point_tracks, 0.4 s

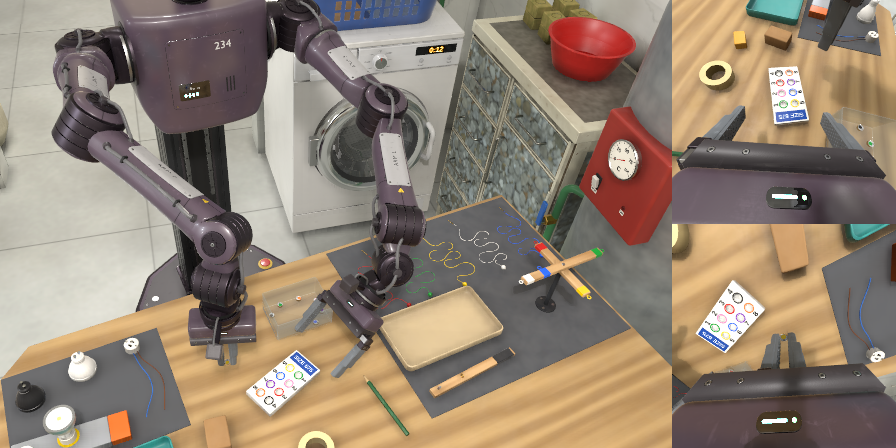R -197 241 1142, -5 72 70, -99 4 -11, 10. L -30 231 1178, -64 76 13, -58 -59 56, 110. Camera 1850, 5 -72 -70
0: (220.9, 315.7, 1.058)
1: (234.6, 355.9, 1.143)
2: (217.5, 356.9, 1.140)
10: (360.2, 299.3, 1.162)
11: (299.6, 323.2, 1.215)
12: (339.0, 372.0, 1.142)

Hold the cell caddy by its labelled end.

0: (220.9, 315.8, 1.058)
1: (233.7, 356.0, 1.143)
2: (218.2, 357.0, 1.140)
10: (352.5, 315.9, 1.181)
11: (293.2, 338.7, 1.233)
12: (331.5, 387.7, 1.160)
